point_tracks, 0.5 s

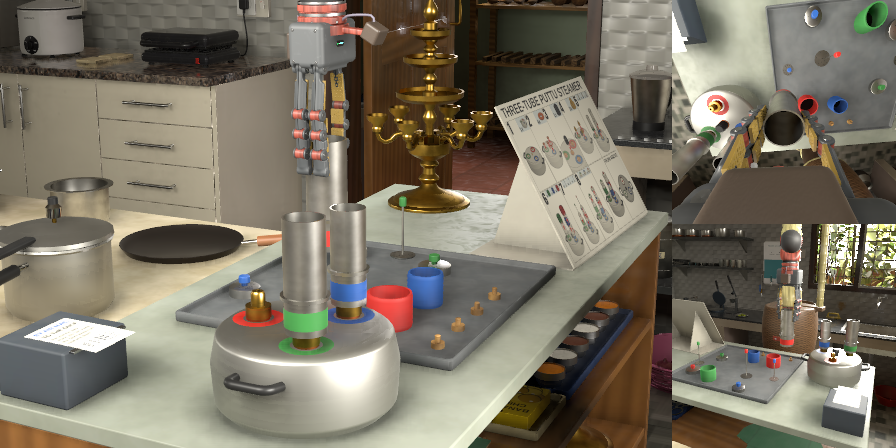R -13 -92 1500, 3 96 27, 51 -24 83, 54. Base. Camera 571, -1 -96 -26
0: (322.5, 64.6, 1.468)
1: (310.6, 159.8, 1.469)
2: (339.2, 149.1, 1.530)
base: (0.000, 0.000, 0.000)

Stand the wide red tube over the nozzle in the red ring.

0: (276.1, 58.2, 1.354)
1: (264.0, 160.8, 1.357)
2: (294.5, 150.4, 1.414)
